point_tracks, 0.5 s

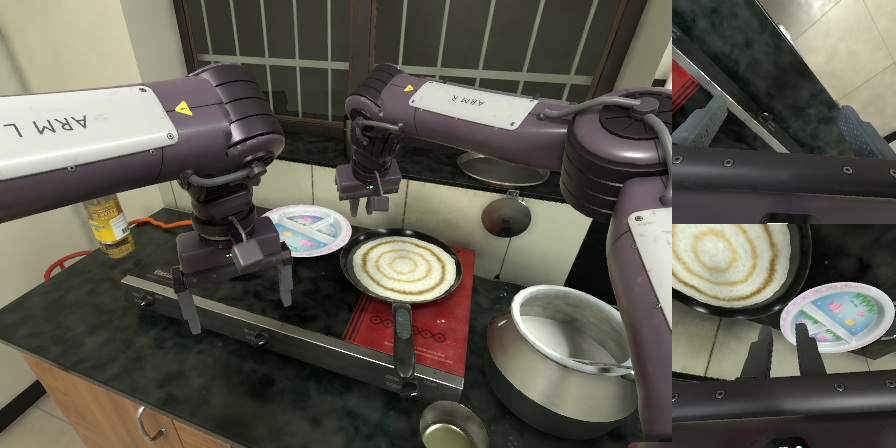R 52 -31 736, -5 52 85, -98 15 -15, 22. L -126 113 481, 0 85 53, -91 21 -35, 110. Camera 662, 0 -85 -53
0: (368.3, 170.2, 0.633)
1: (370.4, 206.4, 0.739)
2: (350.6, 209.3, 0.733)
10: (226.9, 232.3, 0.417)
11: (189.8, 322.3, 0.458)
12: (287.6, 293.5, 0.503)

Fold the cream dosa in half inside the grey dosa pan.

0: (367.1, 193.9, 0.658)
1: (369.2, 225.7, 0.764)
2: (350.1, 228.6, 0.757)
10: (232.5, 263.6, 0.442)
11: (197.0, 346.3, 0.483)
12: (289.6, 316.8, 0.528)
